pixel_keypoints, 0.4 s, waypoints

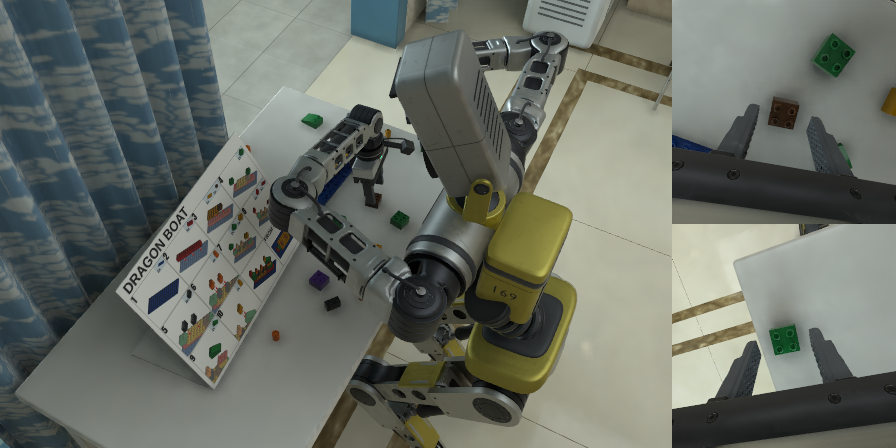R 232 -216 1715, 23 70 67, -54 67 -51, 53. L 89 -80 1612, 14 64 76, -33 75 -57, 53. Base. Camera 1274, 0 -61 -79

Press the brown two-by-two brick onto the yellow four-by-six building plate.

R586308500600354500586381500 L531399509532471509541437509 B500500500
